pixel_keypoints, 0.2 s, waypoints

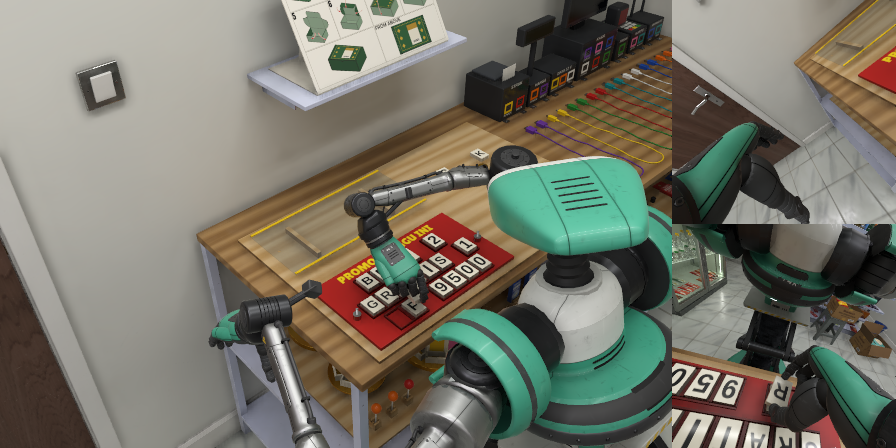R 166 138 1408, 31 66 68, 46 53 -72, 25, tips 15 19 124, 15 73 125, 7 45 63, -10 43 56, -22 41 51. L -150 235 1198, 5 79 61, 63 45 -63, 96, tips 15 12 123, 21 -106 124, 4 -106 125, -13 -107 122, -28 -104 102. Base. Camera 1898, -5 -79 -62

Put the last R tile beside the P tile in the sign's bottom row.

R554560487562605486571618495t501515497i502486497m500499501r500499500l501500501 L407623500435724501398668500 B500501500
